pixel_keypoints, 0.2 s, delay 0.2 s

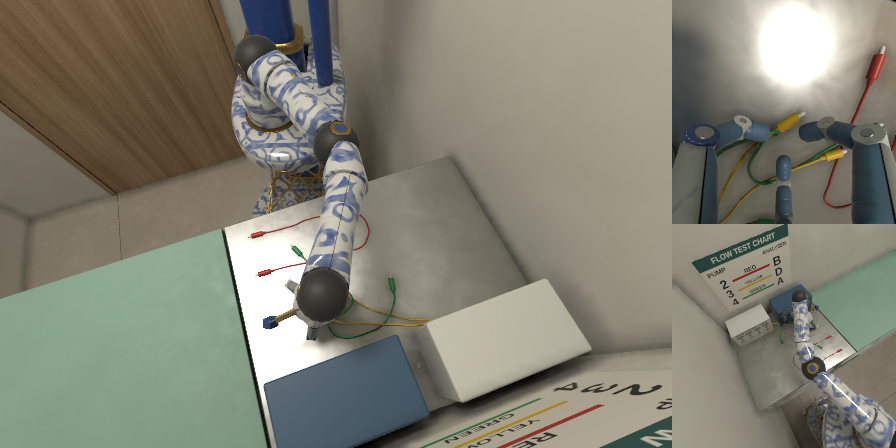R -47 173 703, -11 29 95, 9 -95 30, 39, tips 0 -26 133, 22 13 132, -27 15 135. Base. Camera 731, -4 -43 -90

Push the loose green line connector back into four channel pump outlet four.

R479606464475632471478594469t500499500i500500500m504498498 B500500500
